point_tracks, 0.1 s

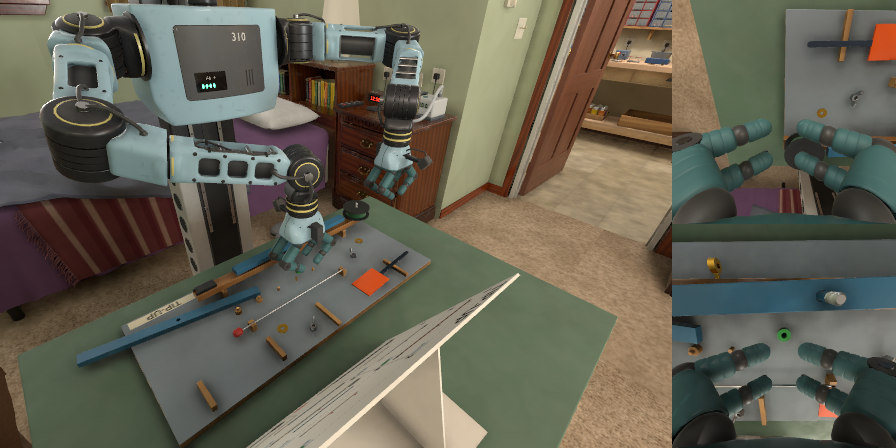R -68 87 702, -3 84 54, 73 -35 59, 23, tips 19 -19 109, 19 20 110, -19 20 110, -19 -20 109. L 127 -65 804, -3 84 54, -73 35 -59, 21, tips 19 18 109, 19 -18 109, -19 -19 109, -19 18 109. Base. Camera 1274, 3 -84 -54
0: (301.3, 215.9, 0.637)
1: (294.5, 269.1, 0.689)
2: (310.7, 260.4, 0.715)
3: (0.019, -0.019, 0.109)
4: (0.019, 0.020, 0.110)
5: (-0.019, 0.020, 0.110)
6: (-0.019, -0.020, 0.109)
10: (394.4, 147.9, 0.739)
11: (382.6, 198.7, 0.792)
12: (393.4, 193.5, 0.816)
13: (0.019, 0.018, 0.109)
14: (0.019, -0.018, 0.109)
15: (-0.019, -0.019, 0.109)
16: (-0.019, 0.018, 0.109)
base: (0.000, 0.000, 0.000)

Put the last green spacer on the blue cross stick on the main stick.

0: (301.8, 220.6, 0.643)
1: (294.9, 273.1, 0.695)
2: (311.1, 264.3, 0.720)
4: (0.019, 0.021, 0.110)
13: (0.018, 0.018, 0.109)
14: (0.019, -0.019, 0.109)
15: (-0.019, -0.018, 0.109)
16: (-0.019, 0.019, 0.109)
